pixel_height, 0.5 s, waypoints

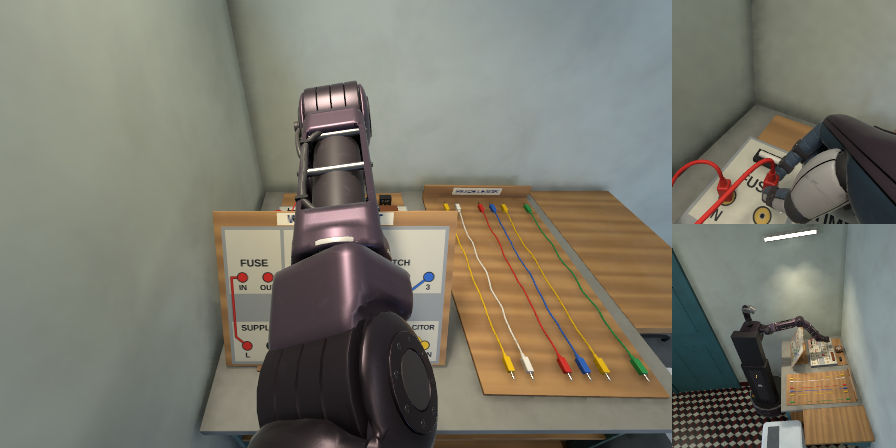R -86 514 630, -55 83 -9, -8 5 99, 2, tips 14 28 104, 15 47 105, 6 38 53, -8 36 46, -19 35 42. Base. Head -80 42. Camera 603, 0 67 74, 100 0 0

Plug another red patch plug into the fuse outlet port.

R302213078507500501498t502514495i502486494m500500500r500500500l500500500 B500500500
